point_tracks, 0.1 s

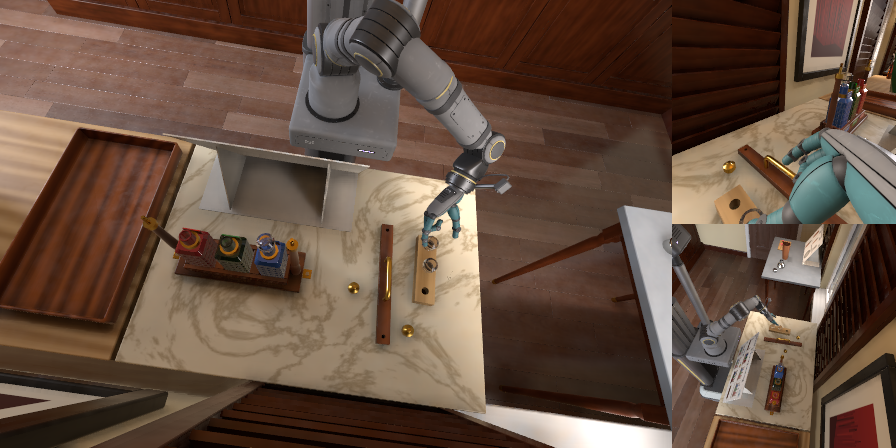R 235 32 712, 13 89 45, -96 23 -18, 43, tips 13 1 104, 13 77 105, 5 36 62. Base. Camera 802, 8 -39 -92
0: (440.2, 187.3, 0.658)
1: (451.5, 233.8, 0.717)
2: (426.3, 240.4, 0.706)
3: (0.013, 0.001, 0.104)
4: (0.013, 0.077, 0.105)
5: (0.005, 0.036, 0.062)
base: (0.000, 0.000, 0.000)

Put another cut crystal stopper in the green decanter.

0: (431.9, 201.9, 0.705)
1: (443.3, 244.2, 0.765)
2: (419.6, 250.6, 0.753)
